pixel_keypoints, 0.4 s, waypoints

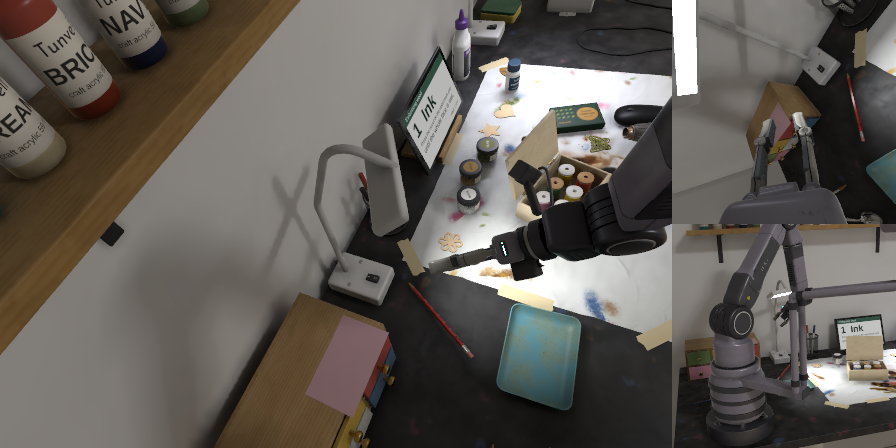R 146 52 550, -66 29 70, 72 -4 70, 24. Camera 736, -23 -56 -79

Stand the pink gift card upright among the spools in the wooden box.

R674537645586597538595602548
